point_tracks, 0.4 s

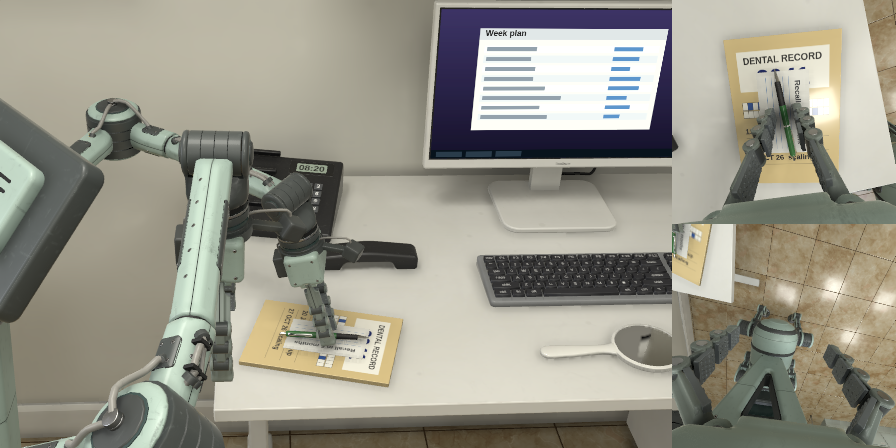R -128 136 1094, -3 85 53, 7 53 -85, 116. L -15 164 1513, 23 83 51, -5 53 -85, 26. Camera 971, 3 -85 -53
0: (219.6, 254.6, 1.031)
1: (224.9, 305.8, 1.152)
2: (221.4, 381.1, 1.037)
10: (307.2, 265.0, 1.453)
11: (324.8, 335.2, 1.494)
12: (326.5, 317.2, 1.533)

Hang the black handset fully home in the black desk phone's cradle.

10: (307.8, 248.6, 1.440)
11: (325.1, 319.9, 1.482)
12: (326.8, 302.2, 1.521)
